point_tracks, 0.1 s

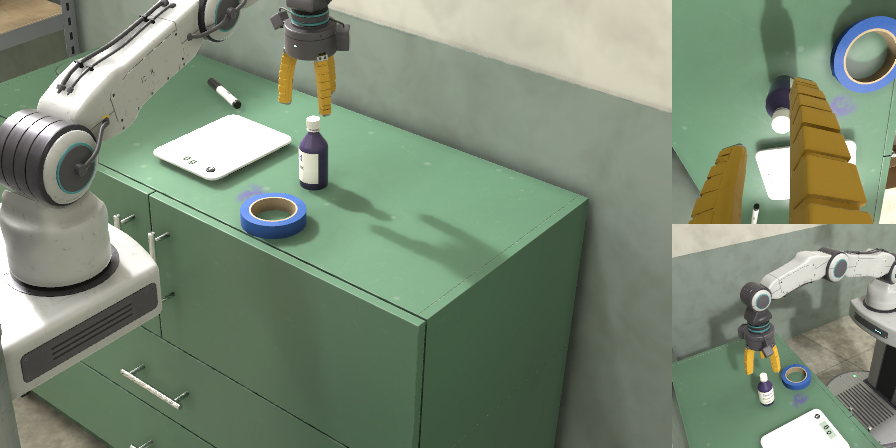R -39 -211 1926, 2 84 55, -57 46 -68, 71. Camera 985, 0 -86 -52
0: (310.0, 35.4, 1.860)
1: (327.4, 90.2, 1.957)
2: (296.5, 110.5, 1.895)

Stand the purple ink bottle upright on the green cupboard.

0: (310.1, 42.6, 1.869)
1: (327.2, 96.9, 1.965)
2: (296.8, 117.1, 1.904)
